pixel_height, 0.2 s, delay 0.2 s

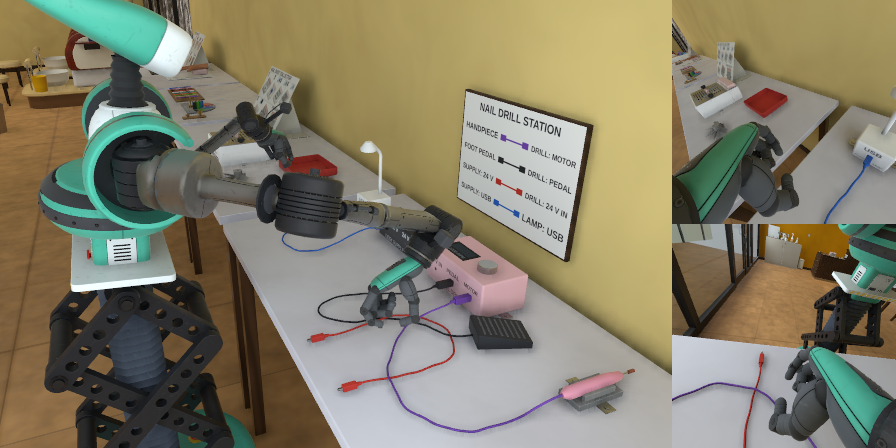R 96 610 873, 2 91 -40, -100 0 -6, 16, tips 17 25 106, 17 69 108, 6 44 74, -10 40 66, -22 39 59. L -139 513 1569, 42 91 -1, -5 2 -100, 16, tips 17 -25 106, 17 -69 107, 6 -43 74, -10 -40 66, -22 -39 60. Base. Camera 686, -1 41 91, 100 1 0

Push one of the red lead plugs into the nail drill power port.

R384335072500536500501t500500501i500500500m500500501r500500500l501500500 L290164173500500500501t499501501i500500500m500500500r500500500l500500500 B500500500
